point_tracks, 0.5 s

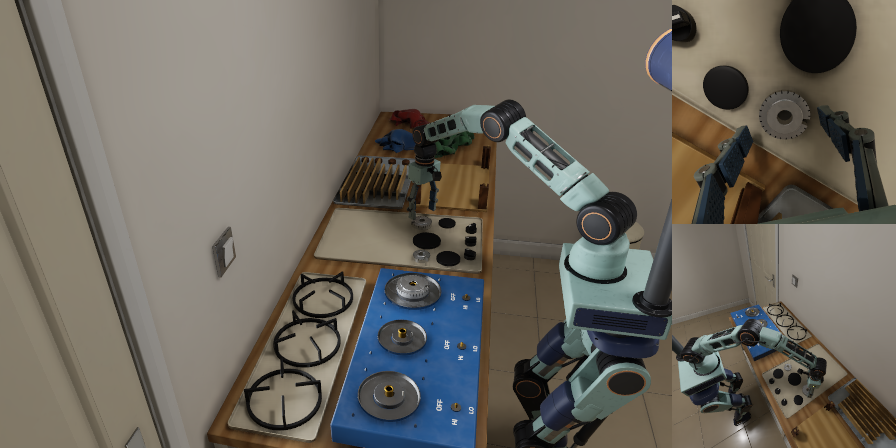R 303 -50 1941, 4 86 51, -79 34 -51, 86. Base. Camera 1886, -5 -86 -51
0: (422.9, 178.0, 1.879)
1: (432.1, 204.0, 1.968)
2: (410.5, 213.8, 1.914)
base: (0.000, 0.000, 0.000)

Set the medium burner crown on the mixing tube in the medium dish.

0: (422.6, 187.4, 1.896)
1: (431.7, 212.7, 1.985)
2: (410.3, 222.7, 1.931)
